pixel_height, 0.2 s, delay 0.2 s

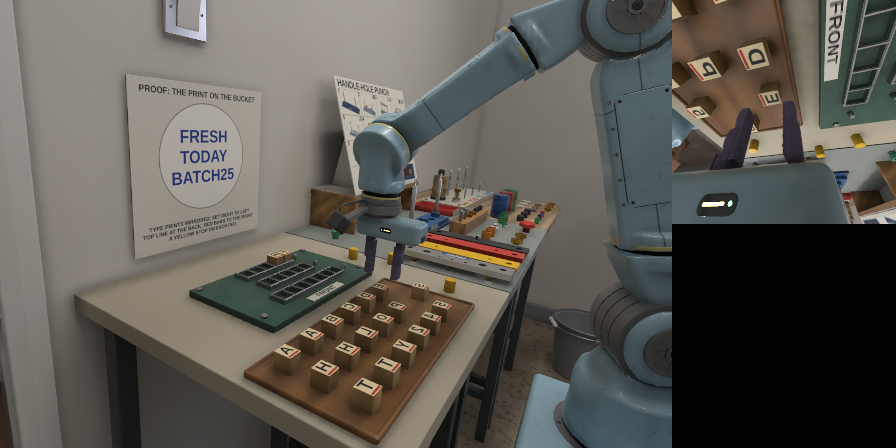R 79 231 634, -1 100 0, -85 0 53, 35. Camera 291, 2 25 97, 100 -8 0

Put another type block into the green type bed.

R372269053500499500500
